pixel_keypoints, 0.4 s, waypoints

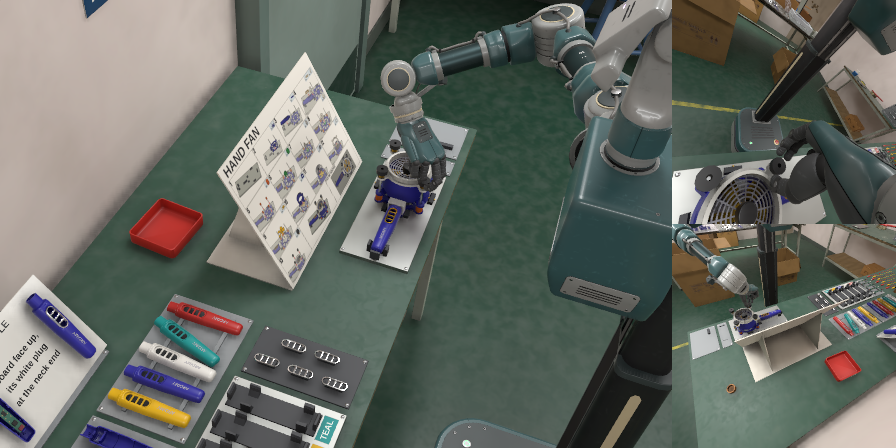R 186 -98 1641, -4 70 71, 56 61 -56, 28, tips 15 25 124, 23 68 125, 6 68 125, -10 40 66, -21 39 60. Base. Camera 1963, 5 -69 -72

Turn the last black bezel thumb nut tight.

R594365500576427494598434507t500500500i500500500m500499500r500500500l500500500 B500500500
